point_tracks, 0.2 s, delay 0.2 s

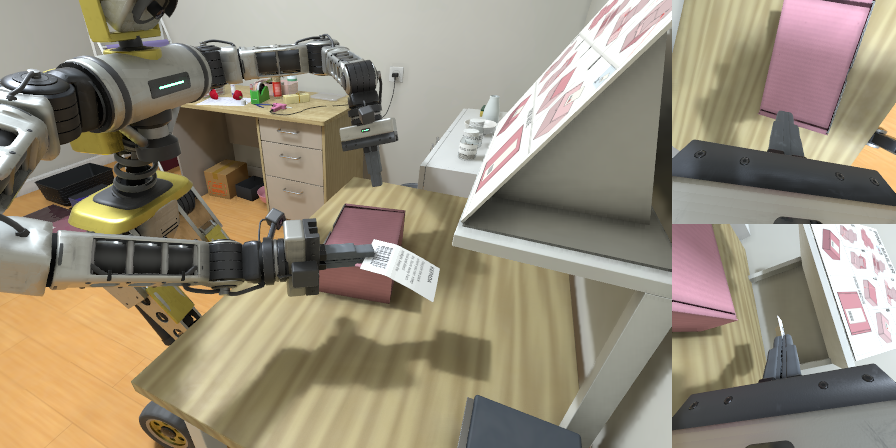R 45 45 544, 99 -6 15, 4 -82 -57, 0. L 87 -93 762, 19 96 22, -94 11 33, 0. Base. Camera 473, -1 -85 -52
0: (284.9, 258.8, 0.525)
1: (363.8, 257.8, 0.549)
2: (365.0, 247.6, 0.538)
10: (366.0, 122.2, 0.736)
11: (371.2, 180.2, 0.766)
12: (380.3, 178.8, 0.759)
base: (0.000, 0.000, 0.000)

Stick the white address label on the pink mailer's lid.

0: (277.4, 228.2, 0.597)
1: (346.3, 227.4, 0.629)
2: (347.2, 217.8, 0.618)
10: (366.0, 122.3, 0.736)
11: (371.1, 180.3, 0.766)
12: (380.3, 178.8, 0.759)
